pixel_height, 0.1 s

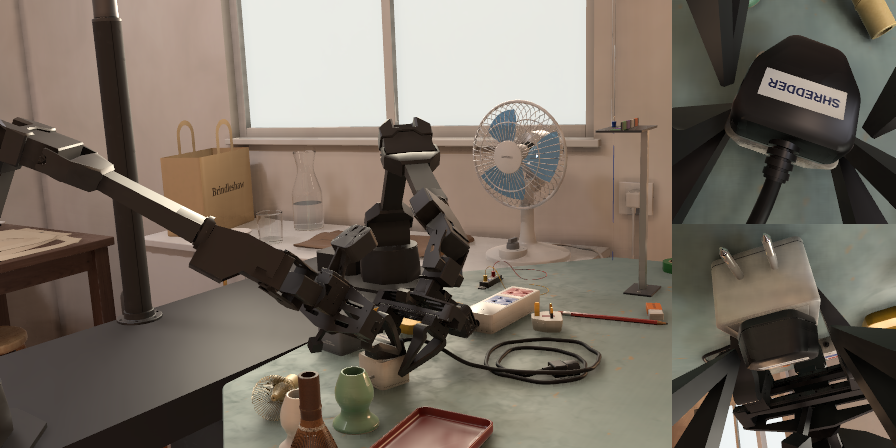R 43 365 1022, 64 63 43, -56 -1 83, 62. L 53 403 1030, -50 73 -46, -65 3 76, 56. Camera 424, -1 19 98, 100 6 0

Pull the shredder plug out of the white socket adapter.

R381340058500500500494 L389364020500500500496
